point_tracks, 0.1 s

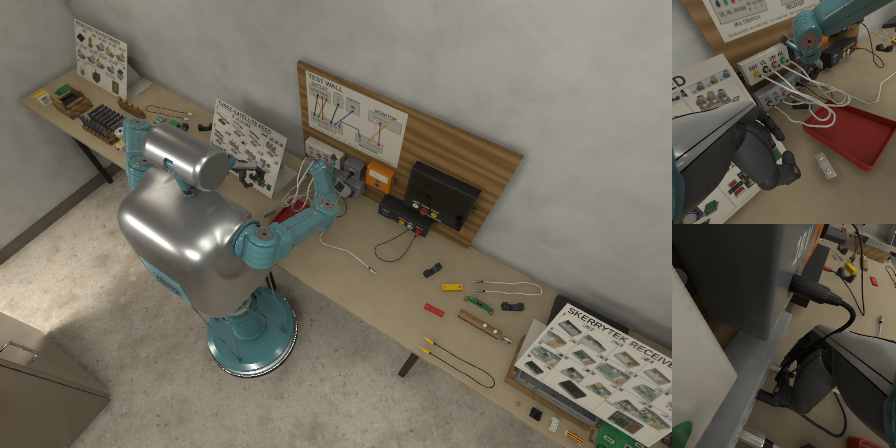R 33 -143 1715, 3 9 100, 77 63 -8, 0, tips 15 36 106, 18 56 109, 7 46 63. L -336 -164 1611, 24 77 59, -80 50 -32, 10, tips 17 -29 106, 17 -66 108, 7 -44 74. Base. Camera 1418, 1 -54 -84
0: (342.1, 186.0, 1.596)
1: (340.7, 189.7, 1.716)
2: (344.2, 192.5, 1.714)
3: (0.015, 0.036, 0.106)
4: (0.018, 0.056, 0.109)
5: (0.007, 0.046, 0.063)
10: (244.2, 159.2, 1.541)
11: (252.0, 185.7, 1.606)
12: (258.3, 182.3, 1.616)
13: (0.017, -0.029, 0.106)
14: (0.017, -0.066, 0.108)
15: (0.007, -0.044, 0.074)
base: (0.000, 0.000, 0.000)

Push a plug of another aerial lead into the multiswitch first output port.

0: (342.3, 185.7, 1.594)
1: (340.9, 189.2, 1.715)
2: (344.4, 192.0, 1.713)
3: (0.020, 0.055, 0.093)
4: (0.024, 0.036, 0.095)
5: (0.007, 0.045, 0.062)
10: (244.9, 160.8, 1.542)
11: (253.0, 187.3, 1.607)
12: (259.3, 183.8, 1.617)
14: (0.017, -0.065, 0.108)
